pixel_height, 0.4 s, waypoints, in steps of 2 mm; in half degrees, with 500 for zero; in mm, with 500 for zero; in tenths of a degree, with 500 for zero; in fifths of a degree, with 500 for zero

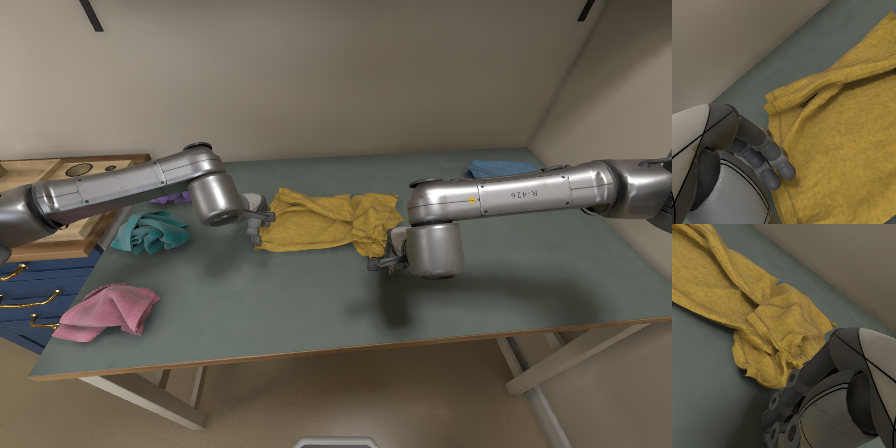R 129 525 371, 0 100 3, 1 -3 100, 0, tips 17 43 135, 25 55 136, 6 55 135, -12 55 131. L -190 530 483, 0 100 2, -1 3 -100, 44, tips 14 -21 134, 25 -81 135, 7 -81 135, -12 -81 131. Base. Head 0 46. Camera 1347, 0 72 69, 100 0 0

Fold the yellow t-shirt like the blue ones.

R392266411500500500501t502519493i497489496m500494497r500500500 L261233405501500501501t500500500i500500500m500500500r500500500 B500500500
